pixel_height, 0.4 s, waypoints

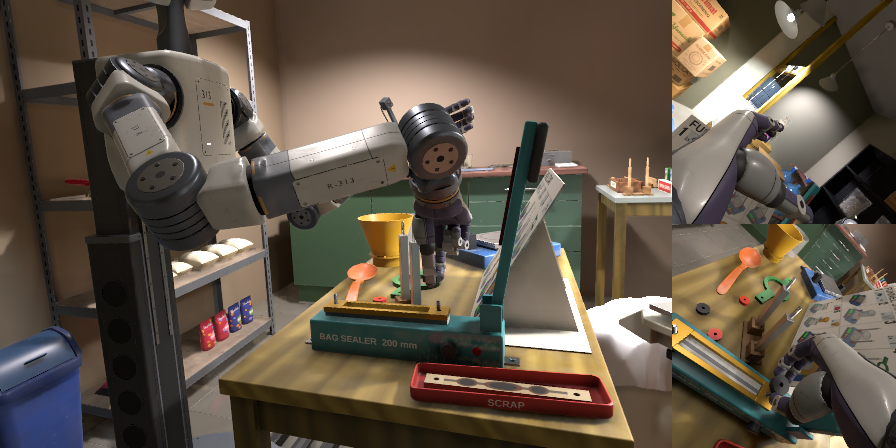R 131 191 676, 0 100 1, 31 -1 95, 19, tips 15 30 124, 24 64 125, 6 64 125, -10 42 56, -22 41 51. L 221 -62 1012, -6 -12 -99, -97 22 4, 96, tips 15 12 123, 21 -106 124, 4 -106 125, -13 -107 122, -28 -104 102. Base. Camera 317, -1 16 99, 100 6 0

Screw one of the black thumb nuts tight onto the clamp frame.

R437274125499495499486t501513496i499493498m500492497r500500500l500500500 L438112380500500500500 B500500500
